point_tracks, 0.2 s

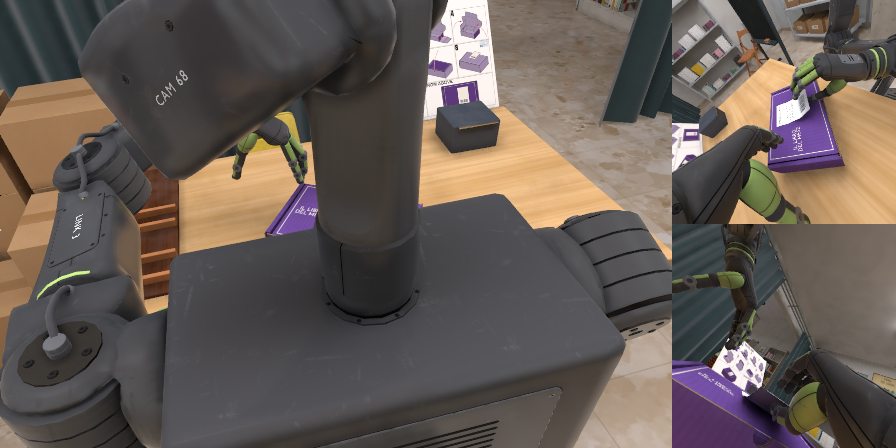R 18 -13 856, 36 -21 91, 10 -96 -26, 21, tips 15 28 124, 21 64 125, 4 64 125, -12 65 122, -28 67 109. L -126 -91 913, -5 81 58, -100 -4 -4, 96, tips 15 12 123, 21 -106 124, 4 -106 126, -12 -107 122, -28 -103 103. Base. Camera 1461, -6 -76 -64
0: (318.3, 231.2, 0.747)
1: (343.9, 227.1, 0.861)
2: (346.3, 204.4, 0.850)
3: (0.015, 0.028, 0.124)
4: (0.021, 0.064, 0.125)
5: (0.004, 0.064, 0.125)
6: (-0.012, 0.065, 0.122)
7: (-0.028, 0.067, 0.109)
10: (265.8, 113.9, 0.843)
11: (236.5, 173.1, 0.910)
12: (298.8, 175.5, 0.915)
13: (0.015, 0.012, 0.123)
14: (0.021, -0.106, 0.124)
15: (0.004, -0.106, 0.126)
16: (-0.012, -0.107, 0.122)
17: (-0.028, -0.103, 0.103)
base: (0.000, 0.000, 0.000)

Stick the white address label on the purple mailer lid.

0: (318.2, 235.6, 0.751)
1: (343.7, 231.1, 0.865)
2: (346.1, 208.3, 0.854)
4: (0.020, 0.064, 0.125)
7: (-0.027, 0.067, 0.109)
10: (265.8, 113.9, 0.842)
11: (236.4, 173.1, 0.910)
12: (298.8, 175.5, 0.915)
17: (-0.027, -0.104, 0.102)
